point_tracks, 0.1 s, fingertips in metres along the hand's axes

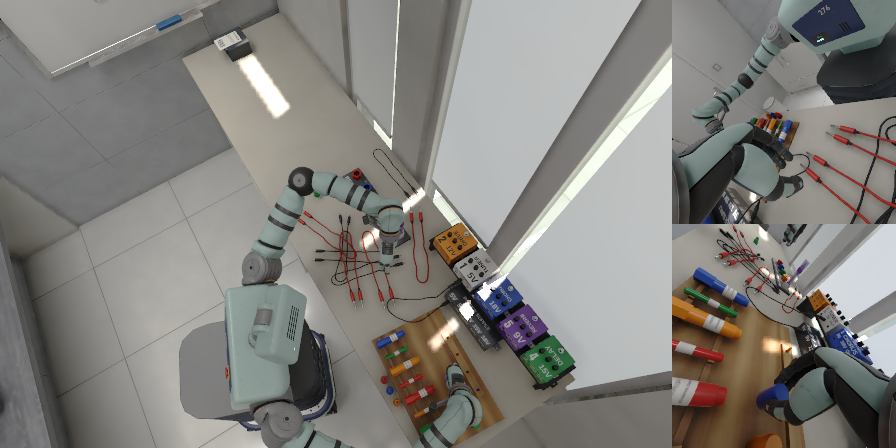R 353 478 1345, 8 42 90, 13 -90 41, 18, tips 13 23 104, 18 54 105, 3 55 105. L 158 129 1418, 8 43 90, 7 -90 42, 21, tips 13 -23 104, 18 -56 105, 3 -56 105. Base. Camera 1509, -8 -42 -90
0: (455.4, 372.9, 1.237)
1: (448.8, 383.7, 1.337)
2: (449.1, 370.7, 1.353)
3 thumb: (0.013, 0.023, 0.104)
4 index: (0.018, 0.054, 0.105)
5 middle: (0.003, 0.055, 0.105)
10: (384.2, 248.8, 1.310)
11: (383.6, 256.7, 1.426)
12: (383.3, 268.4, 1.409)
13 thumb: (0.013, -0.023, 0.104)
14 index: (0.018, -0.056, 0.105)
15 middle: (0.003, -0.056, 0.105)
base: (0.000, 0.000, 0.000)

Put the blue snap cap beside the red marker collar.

0: (446.6, 369.3, 1.208)
1: (440.6, 378.2, 1.311)
2: (440.9, 369.9, 1.321)
3 thumb: (0.014, 0.031, 0.102)
4 index: (0.017, 0.049, 0.103)
5 middle: (0.003, 0.052, 0.104)
10: (384.2, 248.8, 1.310)
11: (383.5, 256.6, 1.426)
12: (383.2, 268.4, 1.409)
13 thumb: (0.013, -0.022, 0.105)
